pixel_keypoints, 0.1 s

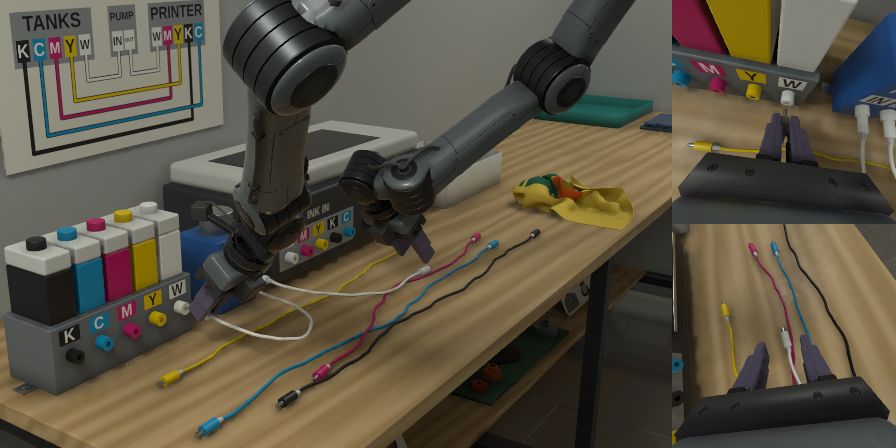R 139 46 1563, 44 59 68, 72 21 -66, 45. L -195 123 1295, -53 62 58, 57 -24 78, 12. Base. Camera 570, 0 -95 -30

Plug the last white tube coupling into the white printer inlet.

R552479501564533501592545502 L404549501372619497362625505 B500500500
